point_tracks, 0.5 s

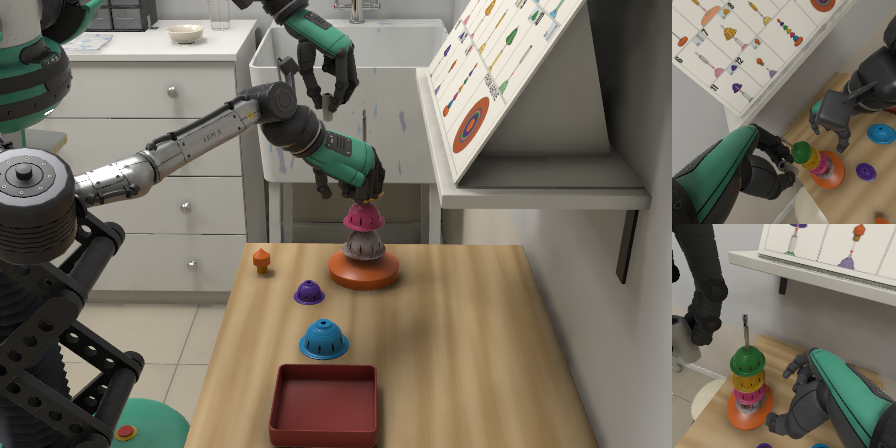R 21 -48 1142, 3 61 79, 100 1 -5, 36, tips 15 12 124, 15 82 125, 7 44 75, -10 40 66, -22 39 59. L -14 -189 1173, 3 89 46, -95 -12 29, 8, tips 15 -35 125, 24 -59 125, 6 -57 125, -10 -43 56, -22 -42 51. Base. Camera 653, -1 -89 -45
0: (348.0, 134.8, 1.047)
1: (330.6, 190.7, 1.143)
2: (368.1, 190.9, 1.141)
3: (0.015, 0.012, 0.124)
4: (0.015, 0.082, 0.125)
5: (0.007, 0.044, 0.075)
6: (-0.010, 0.040, 0.066)
7: (-0.022, 0.039, 0.059)
10: (323.3, 21.2, 1.119)
11: (317.4, 99.4, 1.177)
12: (334.3, 100.7, 1.169)
13: (0.015, -0.035, 0.125)
14: (0.024, -0.059, 0.125)
15: (0.006, -0.057, 0.125)
16: (-0.010, -0.043, 0.056)
17: (-0.022, -0.042, 0.051)
base: (0.000, 0.000, 0.000)

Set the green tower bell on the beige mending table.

0: (364.4, 101.2, 1.069)
1: (345.9, 158.8, 1.166)
2: (383.0, 159.0, 1.163)
5: (0.007, 0.044, 0.074)
6: (-0.010, 0.040, 0.065)
7: (-0.021, 0.039, 0.059)
10: (291.5, 90.3, 1.186)
11: (289.2, 161.1, 1.244)
12: (300.5, 162.5, 1.238)
13: (0.016, -0.047, 0.121)
14: (0.022, -0.052, 0.123)
15: (0.006, -0.052, 0.122)
17: (-0.021, -0.041, 0.051)
